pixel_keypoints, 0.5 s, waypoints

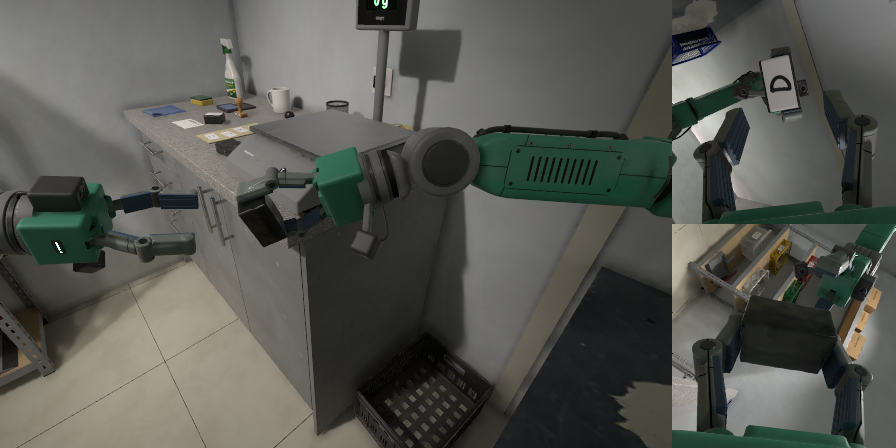R -92 -13 383, -95 27 14, -29 -64 -71, 61. L -171 -5 357, 94 -2 34, -27 -66 70, 65. Base. Head -12 33. Camera 501, 0 -84 -55

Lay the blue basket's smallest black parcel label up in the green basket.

R520442499439512493412452506 L289495544404461534407529540 B500500500
